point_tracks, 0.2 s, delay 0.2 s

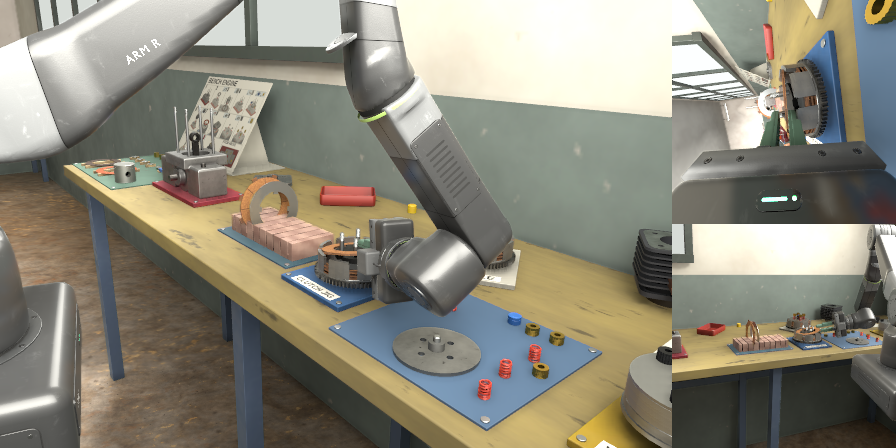R 47 41 825, -31 -8 95, 5 99 10, 12. Base. Camera 360, 2 -95 -31
0: (398.7, 261.1, 0.711)
1: (365.2, 239.6, 0.824)
2: (366.1, 259.9, 0.827)
base: (0.000, 0.000, 0.000)

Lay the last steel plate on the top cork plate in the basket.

0: (400.8, 262.1, 0.705)
1: (366.8, 240.9, 0.817)
2: (367.5, 259.8, 0.820)
